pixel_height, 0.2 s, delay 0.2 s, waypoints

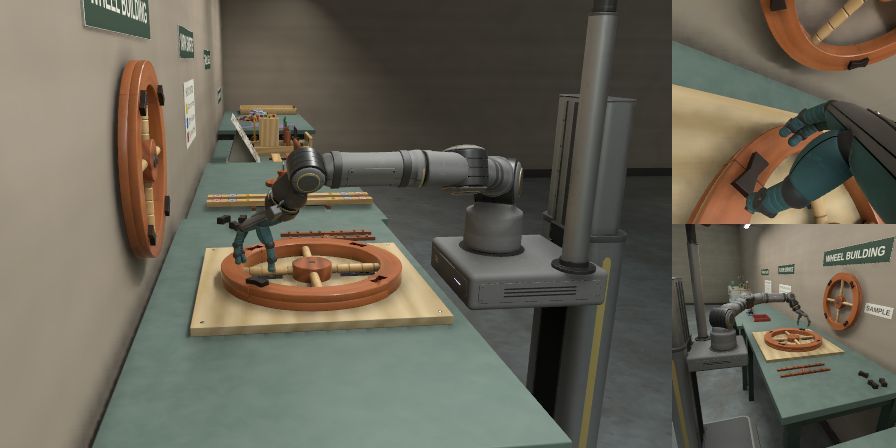R -148 371 1112, -2 100 0, -83 -2 56, 64, tips 13 1 105, 18 78 105, 3 78 106. Base. Camera 463, 0 26 97, 100 -1 0

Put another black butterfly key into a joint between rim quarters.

R254261092499500500501t500499500i500500500m500500500 B498428501
